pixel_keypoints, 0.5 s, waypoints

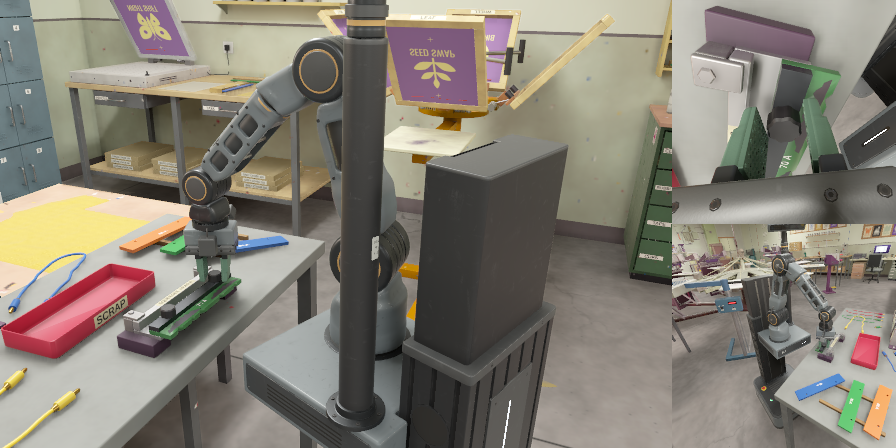R -244 97 1140, 0 93 38, 100 0 2, 33. Base. Camera 586, 1 -93 -37

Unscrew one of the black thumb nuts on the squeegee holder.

R374488500376562520381579479 B500500500
